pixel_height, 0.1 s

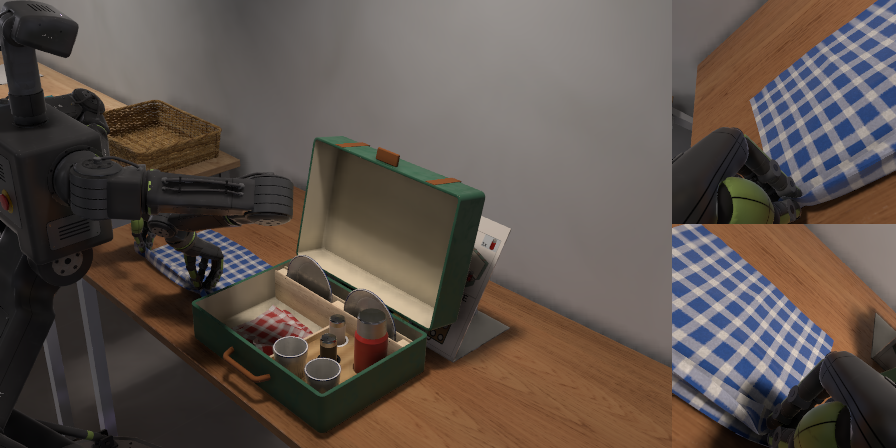R -307 984 1605, -6 100 -5, 69 8 72, 0, tips 12 38 125, 21 48 125, 4 50 125, -13 47 121, -28 49 109. L -472 983 1767, -5 100 -4, -69 -6 -72, 0, tips 14 -40 125, 22 -51 126, 4 -50 125, -13 -47 122, -27 -49 109. Base. Camera 1021, 0 46 89, 100 -1 0

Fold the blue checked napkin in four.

R206267063497501503500t504522492i499490496m501497499r500501501 L151233064496501502501t502480492i498512495m501505497r500499500l500500500 B500500500
